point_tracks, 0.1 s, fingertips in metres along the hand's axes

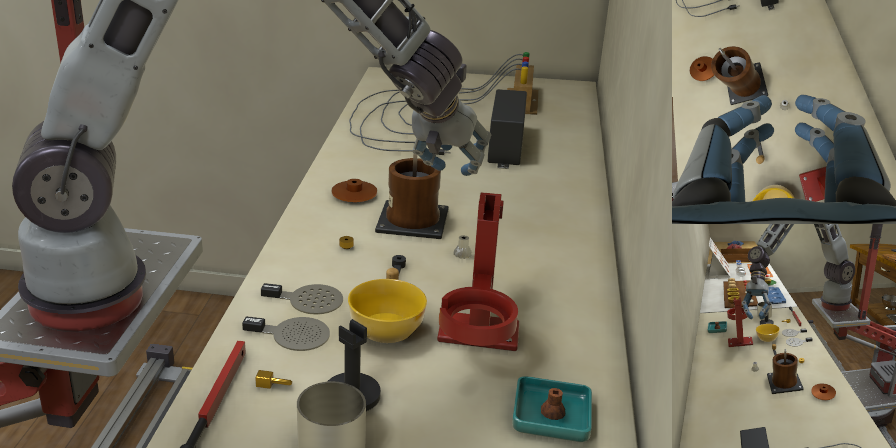R 191 -108 1440, 28 41 87, 90 21 -39, 26, tips 19 -21 147, 18 21 147, -18 21 146, -18 -21 146. Camera 1619, 0 -88 -47
0: (441.7, 116.2, 1.336)
1: (441.4, 152.4, 1.449)
2: (468.7, 157.5, 1.431)
3 thumb: (0.019, -0.021, 0.147)
4 index: (0.018, 0.021, 0.147)
5 middle: (-0.018, 0.021, 0.146)
6 ring: (-0.018, -0.021, 0.146)

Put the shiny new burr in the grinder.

0: (439.1, 149.1, 1.364)
1: (439.1, 182.1, 1.477)
2: (465.9, 187.4, 1.459)
